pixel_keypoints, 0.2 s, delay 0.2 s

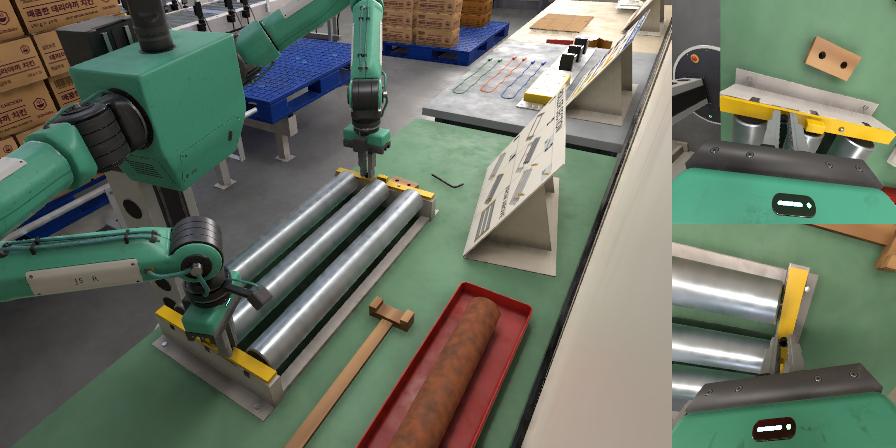R -180 201 741, 6 80 59, -22 59 -78, 11. L 83 -137 1172, 6 80 60, 86 27 -44, 12. Base. Camera 1517, -6 -80 -59

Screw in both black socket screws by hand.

R375603499397674489386684510 L529358500531424499529418500 B500500500
